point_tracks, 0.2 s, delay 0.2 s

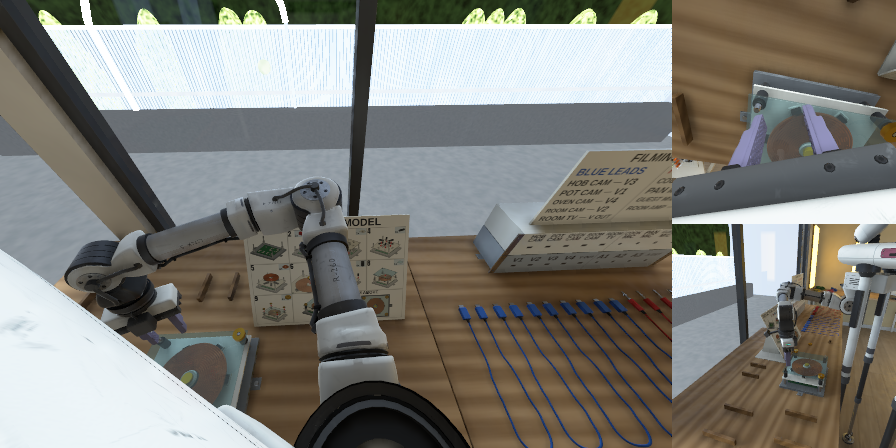R -375 242 500, 1 78 63, 89 -29 35, 44. Base. Camera 632, 0 -73 -68
0: (136.9, 301.1, 0.425)
1: (150.0, 338.0, 0.489)
2: (183.3, 324.8, 0.512)
base: (0.000, 0.000, 0.000)

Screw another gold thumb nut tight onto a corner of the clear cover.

0: (174.0, 257.9, 0.501)
1: (180.2, 295.6, 0.562)
2: (208.2, 287.0, 0.583)
